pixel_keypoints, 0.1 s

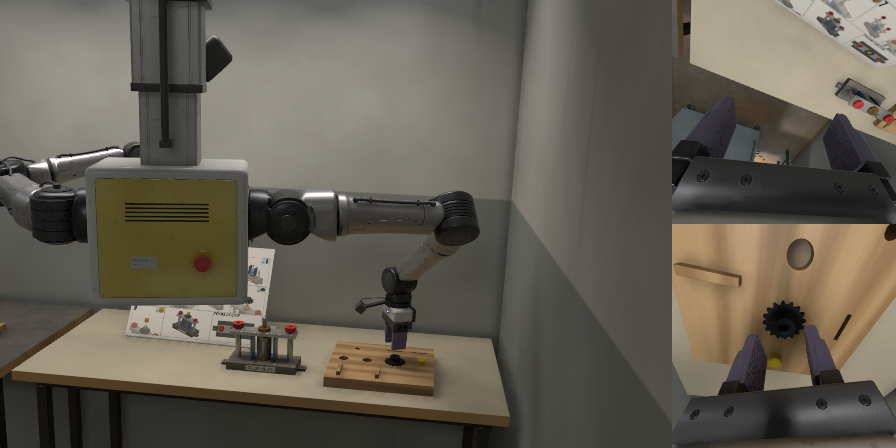R 160 316 1807, -4 98 20, -25 -21 95, 42. L -541 -15 1842, -3 98 20, 99 1 12, 94. Base. Camera 760, 3 -98 -20

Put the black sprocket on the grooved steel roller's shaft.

R561614501562684501554671501 L302426500325490500282490500 B500500500
